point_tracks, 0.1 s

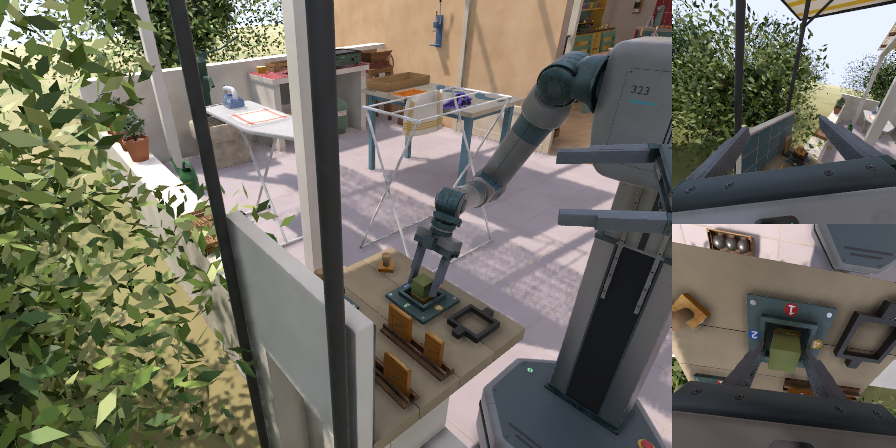R 252 179 1200, -24 93 29, 60 38 -71, 70. L 344 -59 614, -91 -5 41, 32 -71 63, 128. Camera 1583, -4 -87 -49
0: (434.3, 247.0, 1.164)
1: (410.4, 277.3, 1.231)
2: (433.5, 292.1, 1.168)
10: (665.2, 184.5, 0.565)
11: (564.0, 153.6, 0.661)
12: (567.3, 218.6, 0.568)

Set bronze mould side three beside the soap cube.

0: (435.1, 239.1, 1.150)
1: (410.9, 270.0, 1.217)
2: (434.1, 284.8, 1.153)
10: (665.1, 184.4, 0.566)
11: (564.0, 153.5, 0.661)
12: (567.2, 218.4, 0.568)
